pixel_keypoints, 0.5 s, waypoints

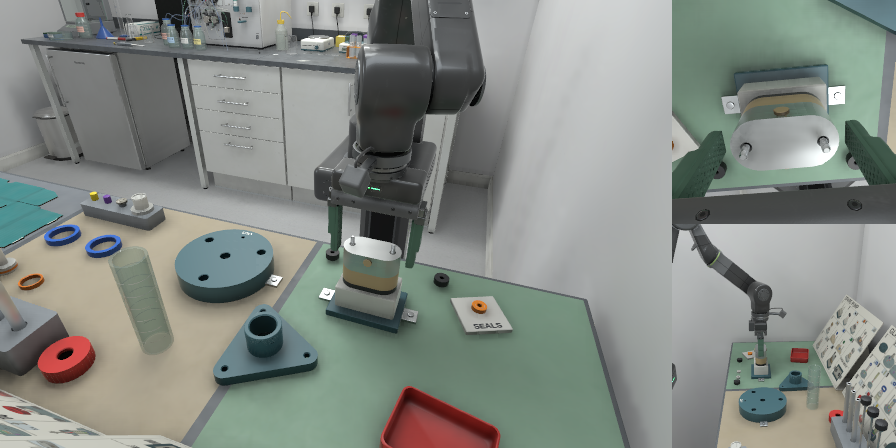R 51 35 537, -2 84 54, -94 -20 27, 97. Base. Camera 1279, 2 -84 -54

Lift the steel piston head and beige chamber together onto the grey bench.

R541459542574580537496553536
